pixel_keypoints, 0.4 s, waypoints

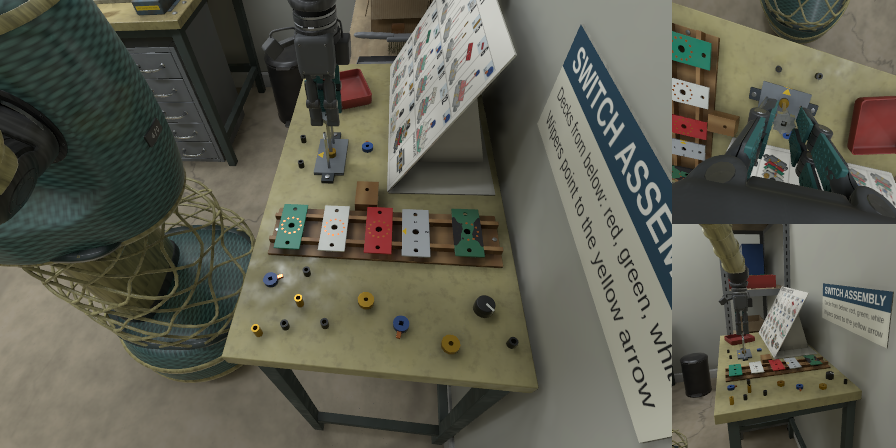R -18 -206 661, 8 60 80, 13 -80 59, 27. Camera 521, -8 -60 -80

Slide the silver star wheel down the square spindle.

R484258541489360538492339532
